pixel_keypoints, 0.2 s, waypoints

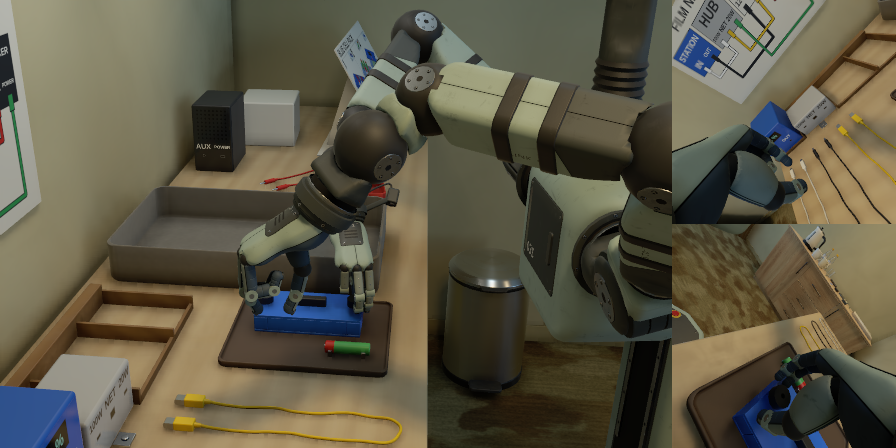R 34 112 1189, 0 91 41, 15 41 -90, 37, tips 13 15 104, 20 64 105, 5 66 105, -8 35 52. L -66 84 820, -1 92 40, 100 -1 5, 11, tips 13 -23 104, 13 -56 105, 5 -37 62, -8 -34 56. Base. Camera 630, 1 -92 -40

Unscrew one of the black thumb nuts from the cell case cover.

R522502499527596500516624498t500499500i500501500m500500500r500500503 L434461500453619500420620500t500500500i500499501m500500500r501500500 B500500500
